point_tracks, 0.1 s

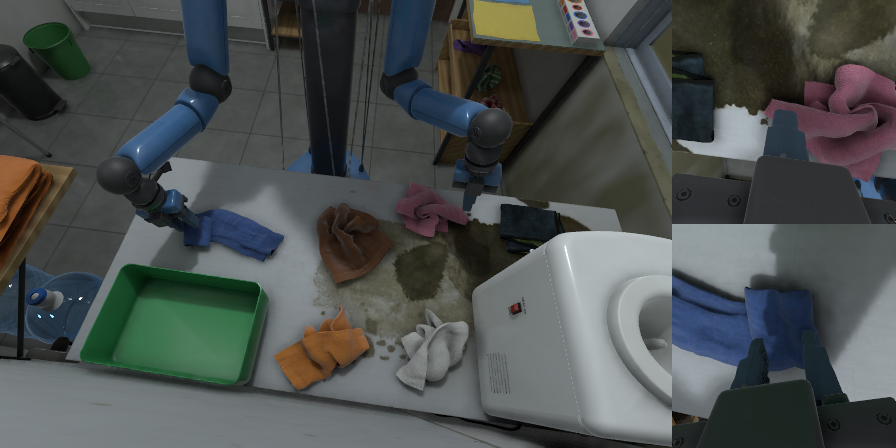R -389 -1 809, 17 43 89, -98 18 10, 34. L 333 -50 783, 13 62 77, -94 -18 30, 0. Base. Camera 1540, 2 -46 -89
0: (154.5, 200.3, 0.702)
1: (195.8, 220.9, 0.806)
2: (176.7, 224.7, 0.811)
10: (477.5, 167.0, 0.691)
11: (462.5, 202.6, 0.786)
12: (470.9, 203.8, 0.780)
base: (0.000, 0.000, 0.000)

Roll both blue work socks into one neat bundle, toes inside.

0: (171.9, 200.0, 0.695)
1: (207.4, 222.7, 0.800)
2: (187.2, 224.2, 0.803)
10: (477.6, 167.1, 0.691)
11: (462.5, 202.7, 0.786)
12: (470.9, 203.9, 0.781)
